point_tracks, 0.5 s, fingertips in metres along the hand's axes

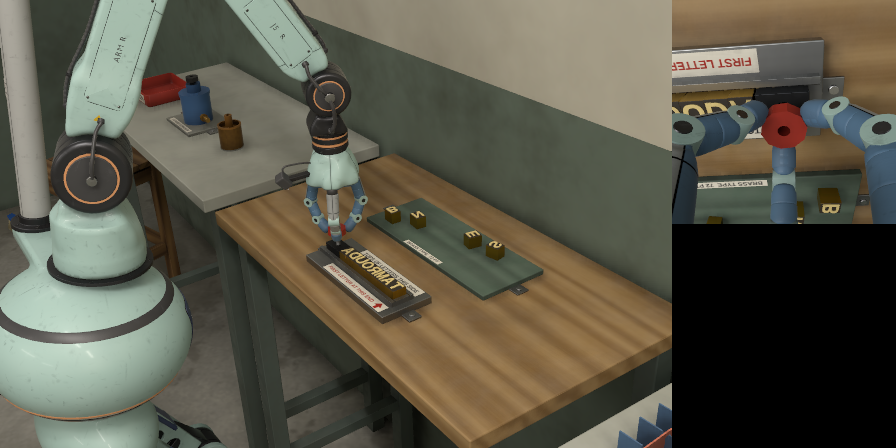R 2 6 1426, 7 87 48, 4 -48 87, 26, tips 0 -21 147, 19 11 147, -18 10 147. Base. Camera 756, -8 -87 -48
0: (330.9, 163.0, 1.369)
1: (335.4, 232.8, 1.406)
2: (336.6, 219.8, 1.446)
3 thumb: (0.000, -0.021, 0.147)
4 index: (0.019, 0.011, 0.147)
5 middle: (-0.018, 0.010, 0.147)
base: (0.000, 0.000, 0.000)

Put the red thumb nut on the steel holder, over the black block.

0: (331.5, 169.4, 1.374)
1: (336.2, 236.7, 1.418)
2: (336.9, 227.7, 1.446)
3 thumb: (0.000, -0.014, 0.144)
4 index: (0.011, 0.005, 0.143)
5 middle: (-0.010, 0.005, 0.143)
